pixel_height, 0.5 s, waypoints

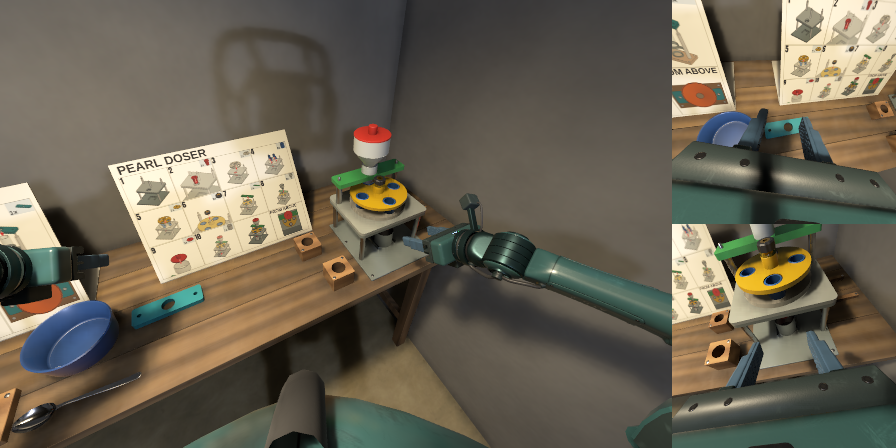R 195 443 450, -40 53 75, 88 0 47, 62. L -426 357 299, -11 71 70, 99 1 15, 44. Base. Camera 580, 0 67 74, 100 0 0

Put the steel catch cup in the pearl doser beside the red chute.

done
